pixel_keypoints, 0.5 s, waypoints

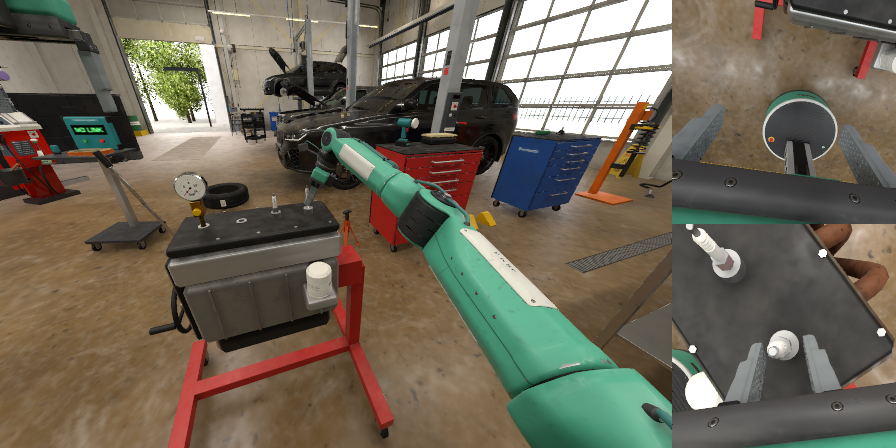R -89 -84 765, -44 77 47, 13 -46 88, 37. L -401 -172 320, 0 88 47, 95 -15 28, 110. Camera 336, 0 -88 -47

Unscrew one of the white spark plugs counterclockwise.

R480420445465464504480459479 L161149499276319499158319499
